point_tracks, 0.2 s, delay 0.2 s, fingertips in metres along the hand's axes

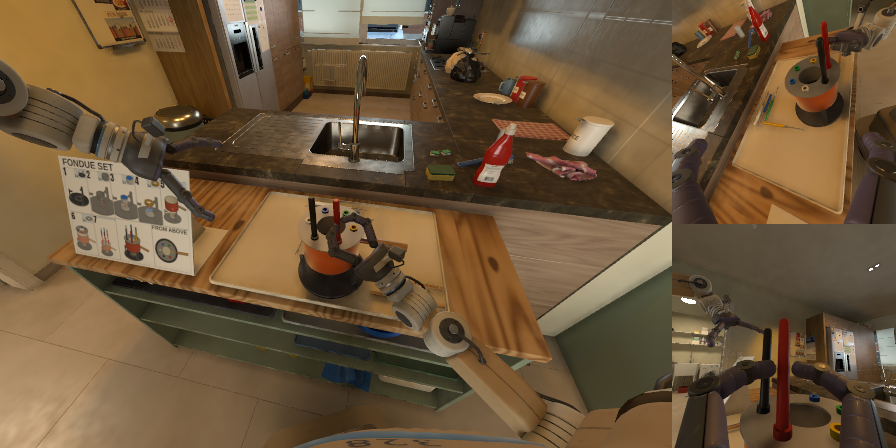R 3 -8 496, -66 -75 10, 66 -51 55, 15, tips 0 -16 130, 0 15 131. L -248 -95 490, 70 22 68, 13 89 -43, 126, tips 0 92 134, 0 -92 135. Base. Head -13 44. Camera 588, 0 -72 -69
0: (374.6, 262.6, 0.485)
1: (331.0, 223.6, 0.487)
2: (341.8, 215.3, 0.506)
3 thumb: (0.000, -0.016, 0.130)
4 index: (0.000, 0.015, 0.131)
10: (145.0, 152.9, 0.408)
11: (213.6, 207.6, 0.459)
12: (219.4, 150.8, 0.521)
13 thumb: (0.000, 0.092, 0.134)
14 index: (0.000, -0.092, 0.135)
base: (0.000, 0.000, 0.000)
head: (-0.234, 0.761)

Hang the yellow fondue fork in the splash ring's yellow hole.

0: (374.6, 262.6, 0.485)
1: (329.7, 224.6, 0.485)
2: (343.0, 214.4, 0.508)
3 thumb: (0.000, -0.020, 0.130)
4 index: (0.000, 0.019, 0.130)
10: (145.0, 152.9, 0.408)
11: (213.6, 207.5, 0.459)
12: (219.4, 150.7, 0.521)
